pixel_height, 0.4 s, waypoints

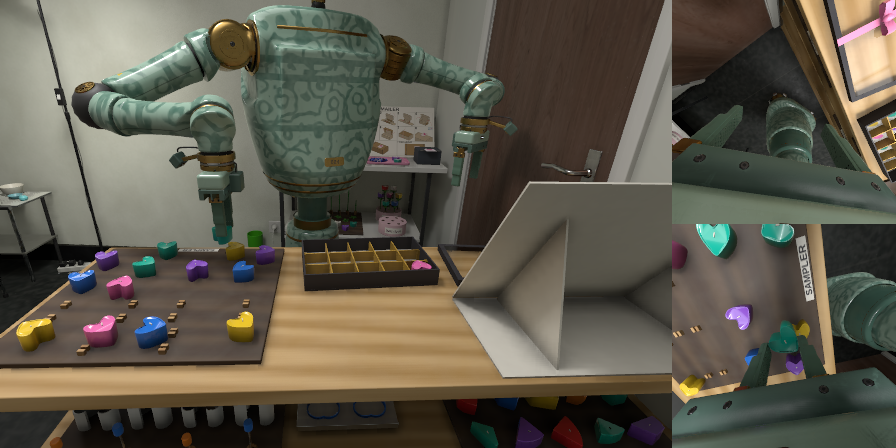R -224 273 666, 1 100 1, -2 -1 100, 38. L 350 217 906, -1 100 0, -66 0 -75, 110. Base. Camera 366, 1 37 93, 100 -2 0

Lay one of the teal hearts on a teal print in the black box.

R280232093499437500498 L465177148500500499500 B500500500
